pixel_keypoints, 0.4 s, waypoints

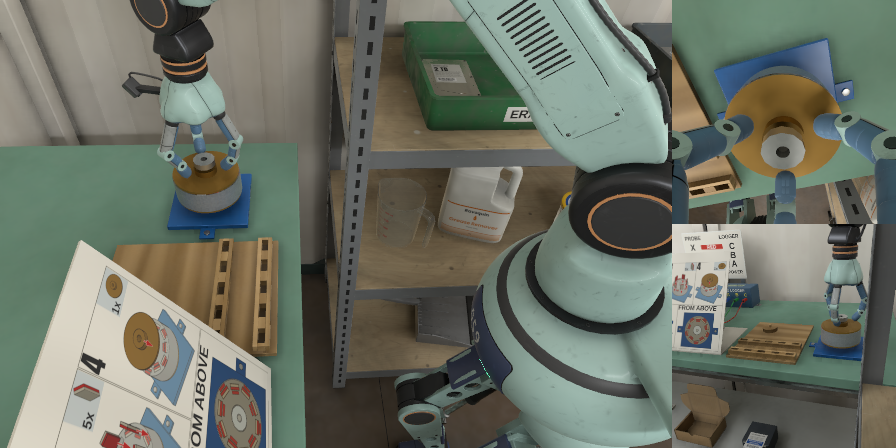R -211 -104 780, -3 70 71, 65 -53 55, 54, tips 0 -35 146, 31 17 146, -29 18 146. Base. Camera 584, 4 -69 -72

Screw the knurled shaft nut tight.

R353295493347414492387380495t500499500i501502500m498501500 B500500500
